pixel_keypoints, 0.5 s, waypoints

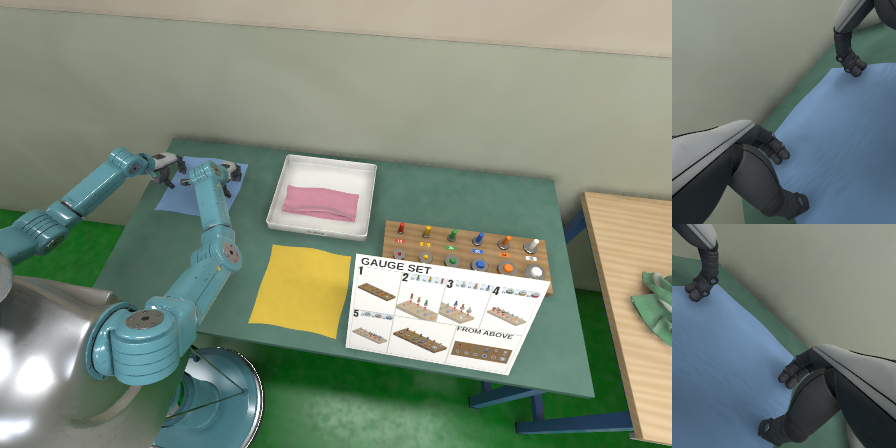R -357 -132 1231, 2 50 87, 18 -85 49, 55, tips 15 9 124, 21 78 125, 4 80 125. L -556 -163 1255, 3 50 86, -33 82 -47, 53, tips 15 -11 125, 21 -77 125, 4 -81 125. Base. Camera 1834, -2 -52 -86

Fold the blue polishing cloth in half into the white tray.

R387407505394450508399430501t501509500i500494499m500494500 L327394505338438507347418503t500499500i500505500m500507500 B500500500
